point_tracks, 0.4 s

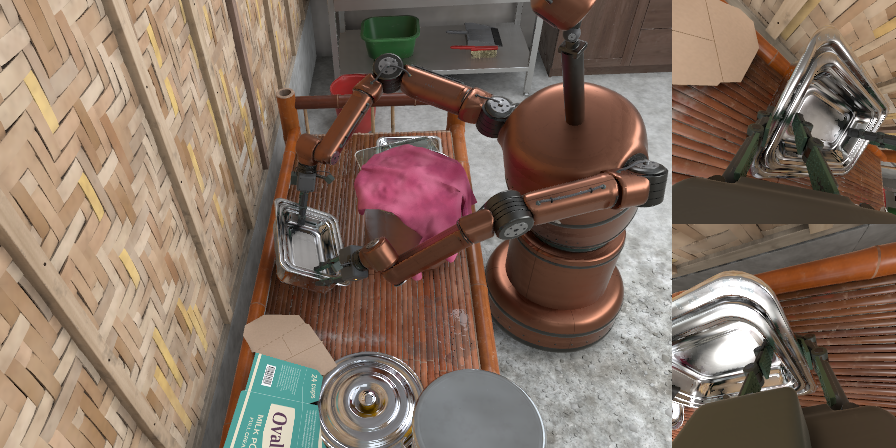R -121 -29 1970, -14 84 53, -6 -54 84, 39. L -45 160 1752, -64 30 71, -9 -95 31, 34. Camera 1468, -8 -71 -70
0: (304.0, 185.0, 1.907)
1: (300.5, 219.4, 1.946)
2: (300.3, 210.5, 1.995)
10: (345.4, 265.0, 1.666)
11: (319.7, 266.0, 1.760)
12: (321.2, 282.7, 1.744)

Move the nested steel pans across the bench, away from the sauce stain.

0: (304.5, 189.8, 1.895)
1: (301.4, 220.6, 1.954)
2: (301.4, 217.4, 1.970)
10: (347.2, 274.0, 1.666)
11: (321.7, 278.8, 1.755)
12: (322.0, 285.2, 1.749)
